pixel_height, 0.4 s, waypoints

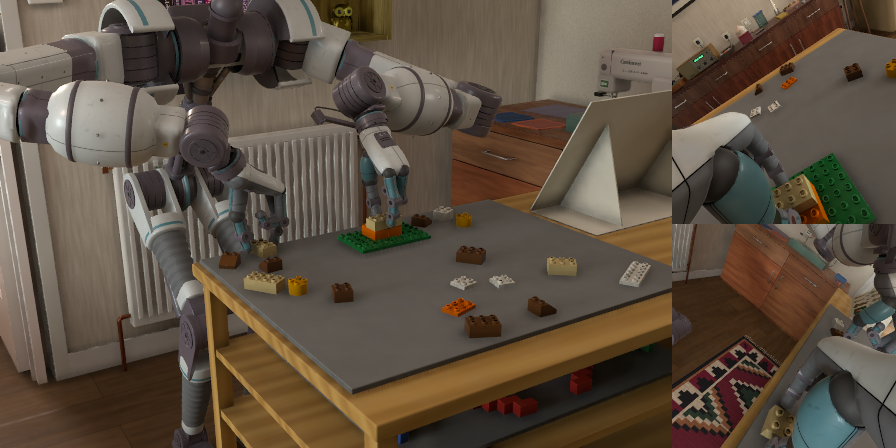R -156 512 1440, 0 100 -1, 77 0 63, 22, tips 21 28 153, 22 88 155, 9 54 92. L 83 483 1492, -1 100 0, -54 0 84, 16, tips 21 -33 153, 23 -83 155, 9 -56 78. Base. Camera 546, -1 32 95, 100 2 0

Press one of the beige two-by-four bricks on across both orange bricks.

R260239034500500500501t500500500i500500500m500500500 L383203084501500500508t500506500i499495500m500502508
